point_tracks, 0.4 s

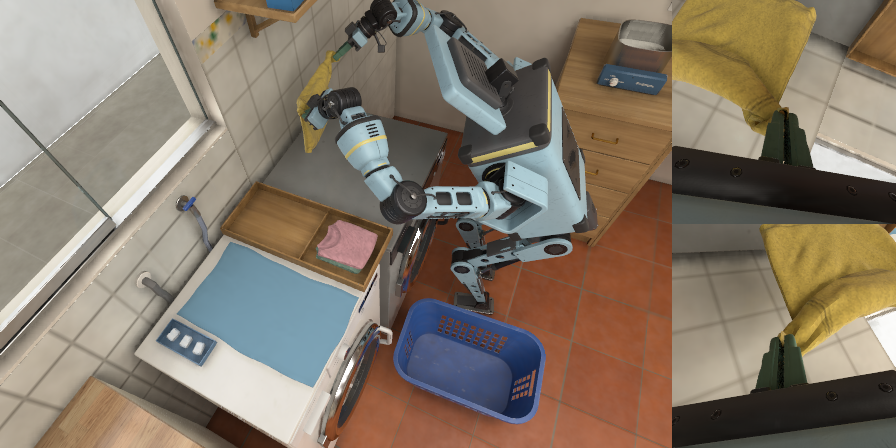R 4 -586 1421, -72 49 49, -4 68 -73, 4. L -89 -336 1254, -53 -6 84, -50 83 -25, 4. Base. Camera 2023, -10 -57 -82
0: (362.0, 30.1, 1.362)
1: (336.1, 53.6, 1.429)
2: (335.9, 56.1, 1.412)
10: (326.2, 106.9, 1.152)
11: (304.2, 116.8, 1.251)
12: (308.2, 110.9, 1.257)
base: (0.000, 0.000, 0.000)

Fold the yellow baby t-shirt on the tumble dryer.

0: (362.1, 30.1, 1.362)
1: (336.2, 53.6, 1.429)
2: (336.0, 56.1, 1.412)
10: (326.2, 107.0, 1.152)
11: (304.5, 116.3, 1.251)
12: (307.9, 111.3, 1.256)
